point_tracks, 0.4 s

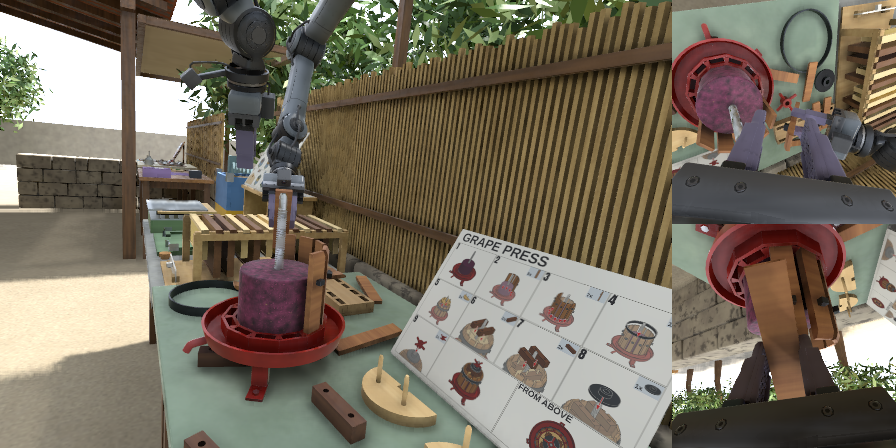R -118 -9 836, 5 76 -64, 99 6 15, 33. L -163 -125 701, -14 82 56, -8 -57 82, 40. Base. Camera 396, 9 -98 -18
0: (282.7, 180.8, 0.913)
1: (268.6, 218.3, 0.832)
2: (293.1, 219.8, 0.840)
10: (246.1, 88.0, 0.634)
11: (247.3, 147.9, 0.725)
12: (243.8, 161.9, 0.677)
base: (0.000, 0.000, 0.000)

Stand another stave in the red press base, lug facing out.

0: (254.7, 180.4, 0.867)
1: (244.7, 213.9, 0.776)
2: (254.7, 214.5, 0.779)
10: (246.2, 88.1, 0.634)
11: (247.4, 148.0, 0.725)
12: (244.0, 162.0, 0.676)
